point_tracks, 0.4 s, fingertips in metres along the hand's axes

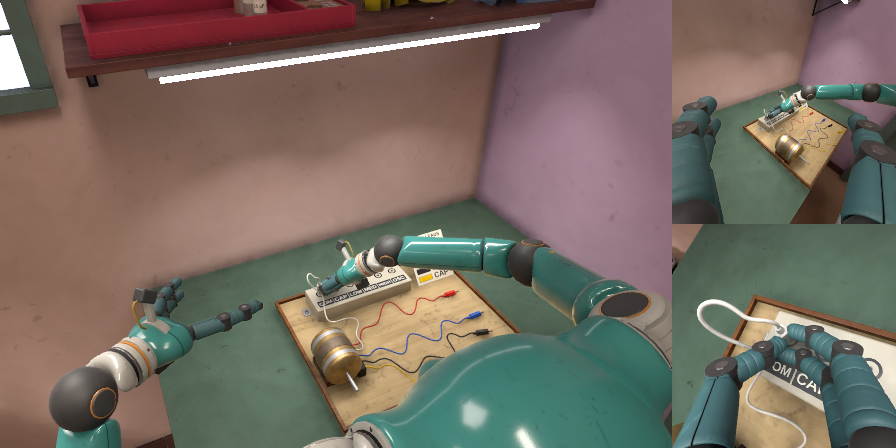R -30 163 1296, -64 44 63, 59 -24 77, 0, tips 0 -5 143, 12 10 147, -12 -1 142. L -190 115 784, 43 -37 82, 90 12 -42, 126, tips 0 75 145, 12 -74 147, -12 -74 147. Base. Camera 951, 0 -82 -57
0: (354.7, 269.3, 1.221)
1: (320.6, 288.5, 1.288)
2: (325.5, 285.9, 1.304)
3 thumb: (0.000, -0.005, 0.143)
4 index: (0.012, 0.010, 0.147)
5 middle: (-0.012, -0.001, 0.142)
10: (154.7, 342.1, 0.686)
11: (250.8, 306.8, 0.754)
12: (174.6, 289.7, 0.815)
13 thumb: (0.000, 0.075, 0.145)
14 index: (0.012, -0.074, 0.147)
15 middle: (-0.012, -0.074, 0.147)
base: (0.000, 0.000, 0.000)

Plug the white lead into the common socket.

0: (354.8, 274.6, 1.230)
1: (321.6, 294.2, 1.298)
2: (326.4, 291.5, 1.313)
3 thumb: (0.000, 0.015, 0.130)
4 index: (0.012, -0.012, 0.135)
5 middle: (-0.012, -0.012, 0.136)
10: (154.4, 341.1, 0.687)
11: (250.4, 305.9, 0.754)
12: (174.3, 288.8, 0.816)
